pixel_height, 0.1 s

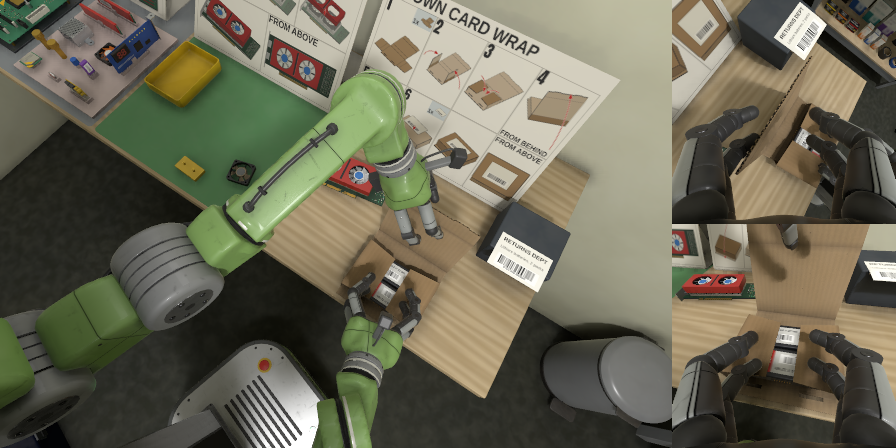R 104 661 113, 33 51 79, 92 0 -39, 56, tips 18 -36 147, 18 36 146, -18 37 147, -18 -36 147. L 162 574 228, 46 86 -21, -6 -20 -98, 55, tips 18 35 146, 18 -36 146, -18 -37 147, -18 36 147. Base. Camera 717, 2 94 35, 100 -2 0

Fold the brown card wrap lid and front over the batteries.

R385294045499500501500t500500500i500499500m500509501r500496500 L424216141499500501500t500500500i500500500m500502500r500500500 B500500500
